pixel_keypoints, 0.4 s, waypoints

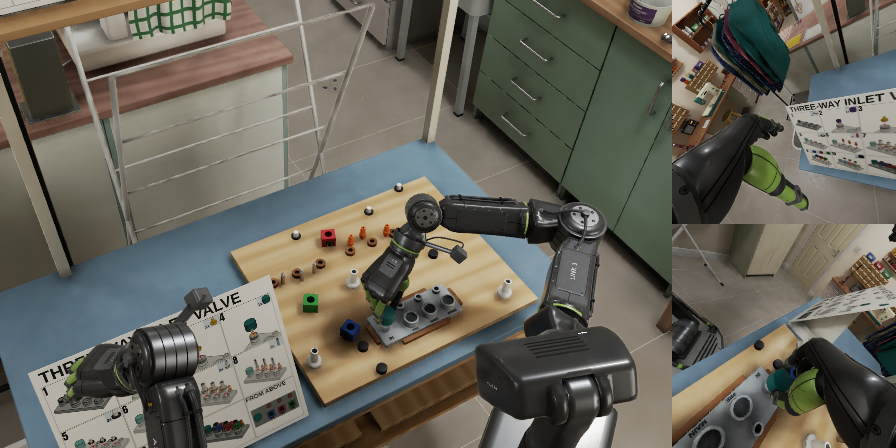R 101 177 1484, -4 70 71, -66 52 -54, 16, tips 16 26 124, 16 69 125, 6 45 63, -10 42 56, -22 42 51. L -291 237 1019, -3 68 73, 91 33 -26, 96, tips 15 12 123, 21 -106 124, 4 -106 125, -13 -107 122, -28 -104 102. Base. Camera 1287, 3 -68 -73

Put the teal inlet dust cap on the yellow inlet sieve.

R553575504552628501546636507t501514497i502486497m500500500r500500501l500500500 L273681500325779500255730500 B500500500
